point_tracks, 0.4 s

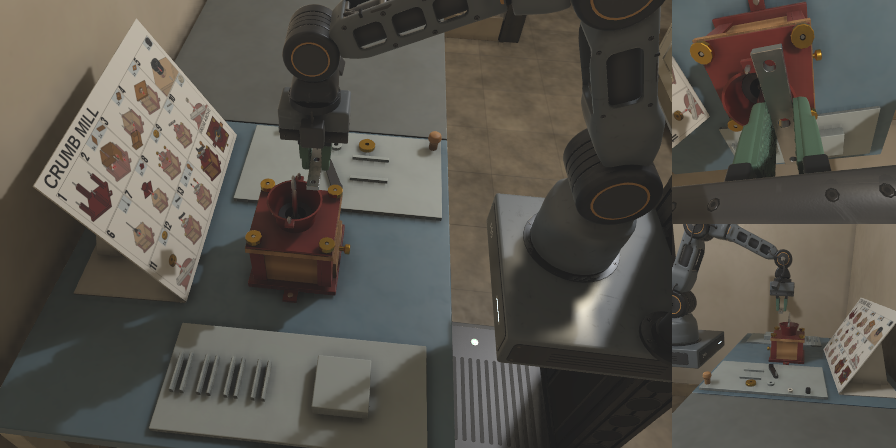R -29 -102 815, -1 64 77, 100 7 -5, 18. Base. Camera 782, 2 -64 -77
0: (313.8, 88.3, 0.723)
1: (303.1, 154.0, 0.816)
2: (328.2, 155.6, 0.814)
base: (0.000, 0.000, 0.000)

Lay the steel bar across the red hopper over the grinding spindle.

0: (287.2, 97.1, 0.708)
1: (284.8, 163.6, 0.801)
2: (298.5, 164.8, 0.799)
